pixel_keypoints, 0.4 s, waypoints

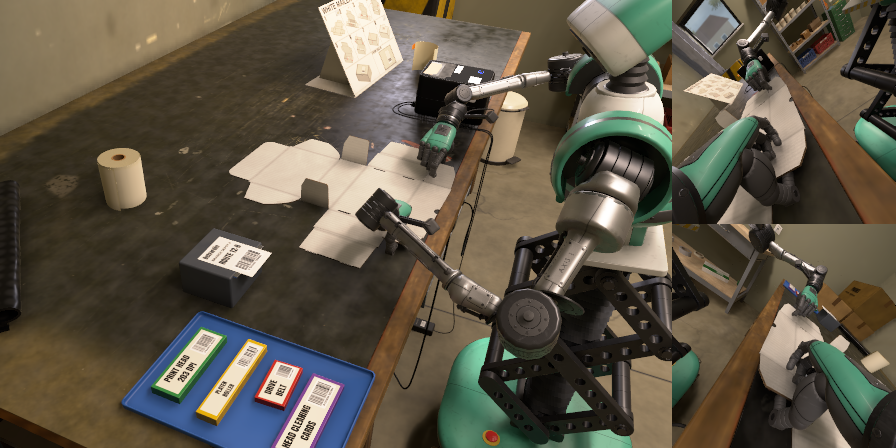R 258 -123 1460, -17 91 38, -43 28 -86, 24, tips 16 20 106, 17 74 107, 6 43 74, -10 40 66, -21 39 60. L 135 35 1237, 3 67 74, -39 70 -61, 25, tips 17 -19 106, 17 -74 107, 6 -44 74, -10 -40 67, -21 -39 60. Base. Camera 748, 5 -81 -59

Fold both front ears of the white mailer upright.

R609361498600426500594432496t501500500i500500500m500501499l500500500 L564465503558530504563511501t500499499i500500501m500500499r500500500l500500499 B500500500
